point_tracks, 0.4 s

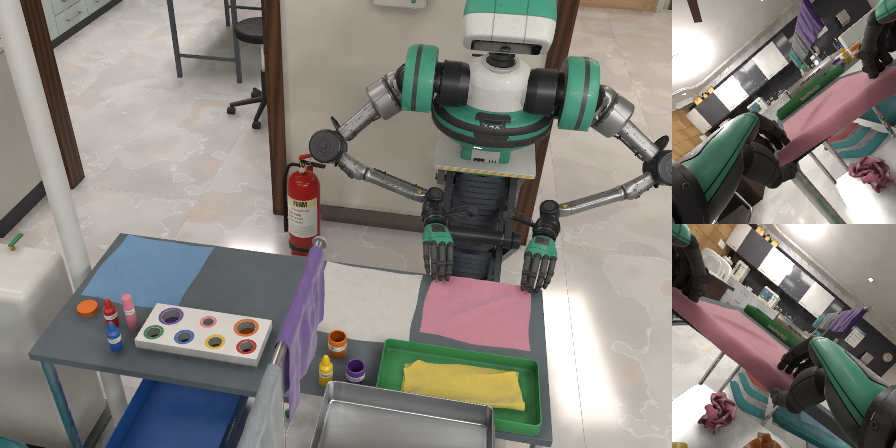R 274 130 1711, -2 100 -4, -1 -4 -100, 30, tips 15 24 124, 21 68 125, 4 69 125, -13 68 122, -28 72 110. L 475 154 1680, -23 97 -1, 29 7 96, 28, tips 15 -25 124, 21 -68 125, 4 -69 125, -13 -68 122, -28 -70 109. Base. Camera 1115, 1 -81 -59
0: (443.2, 227.0, 1.715)
1: (441.2, 273.8, 1.736)
2: (444.1, 274.5, 1.686)
3: (0.015, 0.024, 0.124)
4: (0.021, 0.068, 0.125)
5: (0.004, 0.069, 0.125)
6: (-0.013, 0.068, 0.122)
7: (-0.028, 0.072, 0.110)
10: (536.1, 238.0, 1.681)
11: (525.4, 284.7, 1.703)
12: (525.1, 285.0, 1.657)
13: (0.015, -0.025, 0.124)
14: (0.021, -0.068, 0.125)
15: (0.004, -0.069, 0.125)
16: (-0.013, -0.068, 0.122)
17: (-0.028, -0.070, 0.109)
base: (0.000, 0.000, 0.000)

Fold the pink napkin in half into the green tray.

0: (443.4, 225.2, 1.717)
1: (441.7, 272.0, 1.731)
2: (443.8, 272.5, 1.694)
3: (0.015, 0.030, 0.124)
4: (0.021, 0.060, 0.125)
5: (0.004, 0.061, 0.125)
6: (-0.013, 0.061, 0.122)
7: (-0.028, 0.063, 0.110)
10: (536.2, 236.1, 1.682)
11: (525.5, 282.7, 1.698)
12: (525.2, 282.9, 1.664)
13: (0.015, -0.032, 0.124)
14: (0.021, -0.060, 0.125)
15: (0.004, -0.063, 0.125)
16: (-0.013, -0.061, 0.122)
17: (-0.028, -0.063, 0.109)
